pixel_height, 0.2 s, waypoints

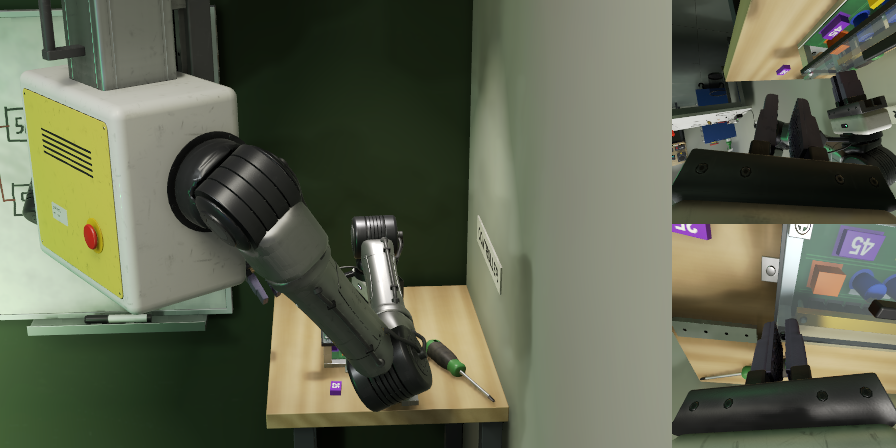R 52 817 1692, 0 100 0, -33 0 94, 8. L -133 761 1737, 50 72 -48, 86 -35 37, 15. Base. Camera 884, -1 34 94, 100 2 0

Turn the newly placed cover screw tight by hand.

R374329068500540500492 L268291123 B500500500
